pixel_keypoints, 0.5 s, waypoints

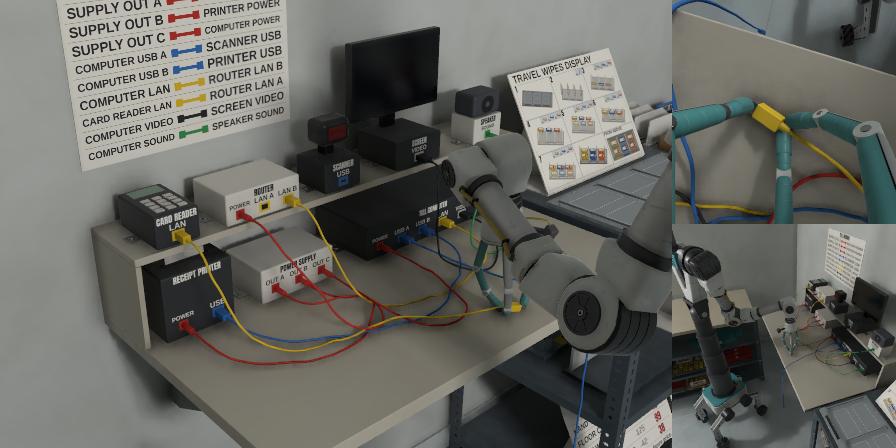R 305 149 1461, 11 88 47, -89 29 -35, 26, tips 0 -40 201, 8 5 200, -8 4 200. Base. Camera 1621, -1 -91 -42

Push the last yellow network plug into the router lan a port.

R650551487676611495660631499t500499498i500500500m500500500 B500500500
